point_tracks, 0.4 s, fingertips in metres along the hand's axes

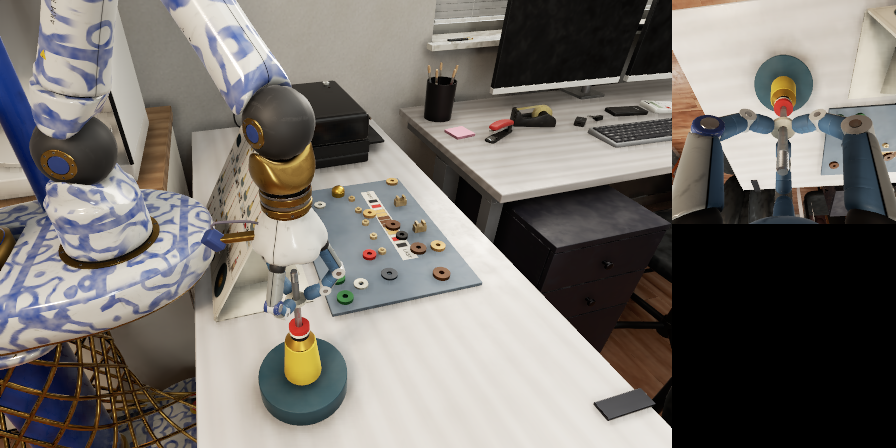R -55 102 577, 2 82 57, 33 -55 77, 23, tips 0 -20 132, 17 9 133, -16 9 133. Base. Camera 607, -1 -82 -57
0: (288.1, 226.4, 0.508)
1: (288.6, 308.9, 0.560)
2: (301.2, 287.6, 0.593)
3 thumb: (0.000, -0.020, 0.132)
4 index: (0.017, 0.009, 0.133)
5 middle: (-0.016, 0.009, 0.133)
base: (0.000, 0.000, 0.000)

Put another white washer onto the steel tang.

0: (289.8, 244.1, 0.524)
1: (292.7, 318.9, 0.582)
2: (300.7, 304.8, 0.604)
3 thumb: (0.000, -0.017, 0.131)
4 index: (0.013, 0.006, 0.131)
5 middle: (-0.013, 0.006, 0.130)
